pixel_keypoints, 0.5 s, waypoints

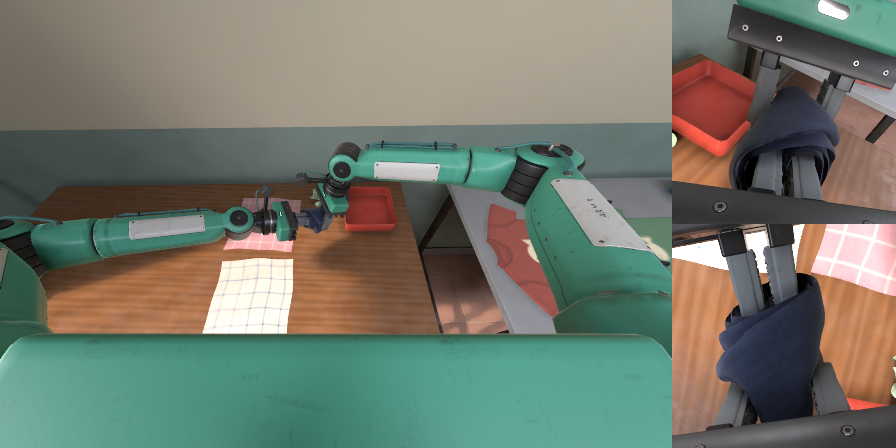R -41 -10 672, -31 65 70, -35 -76 55, 35. L -56 -17 654, 89 -8 45, 38 68 -63, 4. Base. Head 0 54. Camera 1538, 0 -58 -81

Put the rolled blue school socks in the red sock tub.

R498448501488500511484486495 L434495492478496488474485497 B500500500
